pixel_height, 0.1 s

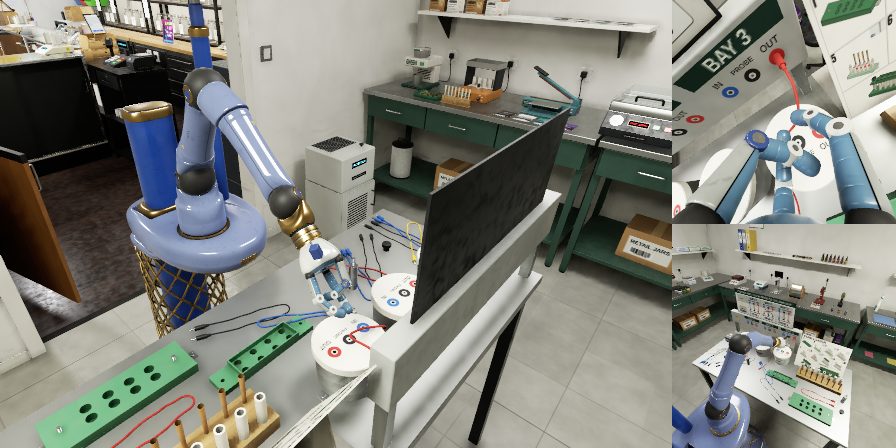R 31 573 631, 51 62 -59, -73 68 7, 26, tips 0 28 102, 15 8 146, -15 8 146. Base. Camera 794, 1 51 86, 100 -2 0

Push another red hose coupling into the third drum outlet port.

R338294216515481513499t500500500i499500500m500500500
